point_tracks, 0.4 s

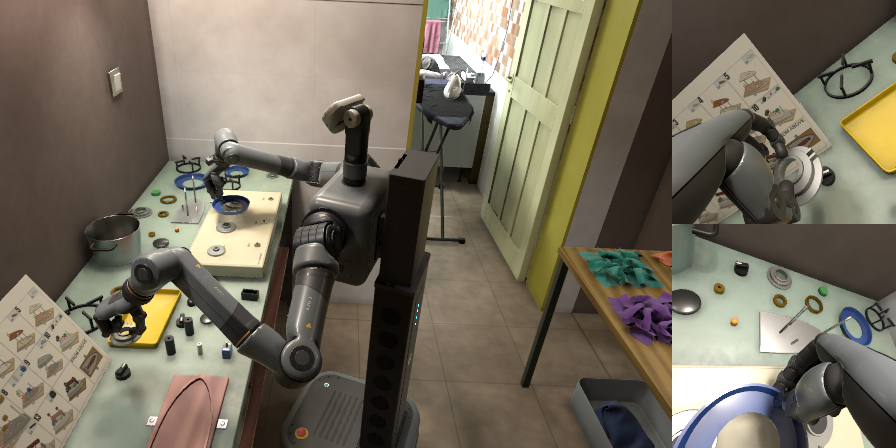R -419 -95 1776, 21 92 32, -78 -4 62, 0, tips 16 43 122, 24 54 124, 6 52 124, -14 43 56. L -481 247 1119, -4 87 50, 100 3 2, 15, tips 17 -24 108, 26 -66 110, 6 -45 63, -14 -43 57. Base. Camera 1762, 4 -87 -50
0: (208.4, 164.3, 1.737)
1: (219.9, 196.5, 1.770)
2: (216.3, 196.4, 1.782)
3: (0.016, 0.043, 0.122)
4: (0.024, 0.054, 0.124)
5: (0.006, 0.052, 0.124)
6: (-0.014, 0.043, 0.056)
10: (112.3, 290.1, 1.059)
11: (129.9, 332.7, 1.120)
12: (114.3, 332.3, 1.119)
13: (0.017, -0.024, 0.108)
14: (0.026, -0.066, 0.110)
15: (0.006, -0.045, 0.063)
16: (-0.014, -0.043, 0.057)
base: (0.000, 0.000, 0.000)

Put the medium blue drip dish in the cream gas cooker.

0: (199.5, 172.8, 1.685)
1: (212.4, 205.5, 1.719)
2: (208.6, 205.6, 1.730)
3: (0.026, 0.088, 0.091)
4: (0.022, 0.028, 0.109)
5: (0.006, 0.030, 0.108)
6: (-0.013, 0.043, 0.056)
10: (112.5, 290.3, 1.059)
11: (126.8, 332.8, 1.119)
12: (117.8, 332.5, 1.119)
13: (0.018, -0.033, 0.105)
14: (0.025, -0.057, 0.105)
16: (-0.013, -0.043, 0.057)
